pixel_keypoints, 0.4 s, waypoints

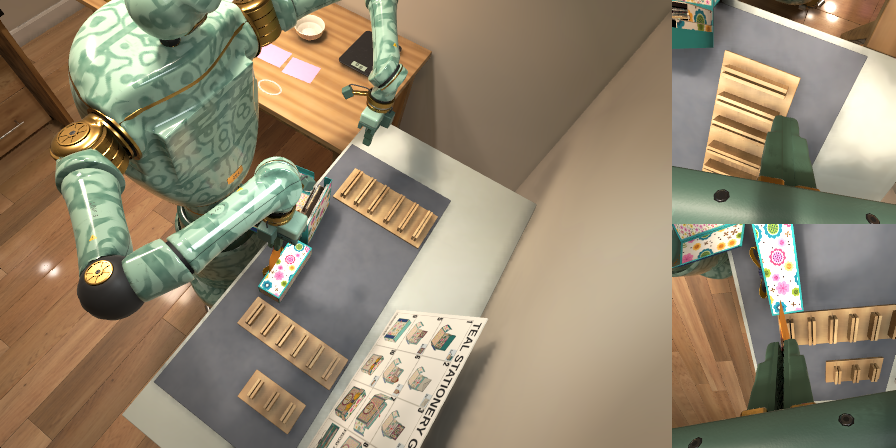R -127 40 871, -14 52 84, 89 44 -12, 3. L 87 -229 1136, -17 57 81, 45 -68 57, 0. Base. Camera 1875, 7 -46 -89

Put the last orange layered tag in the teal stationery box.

R456376587450428575457432576 L541322500 B500500500
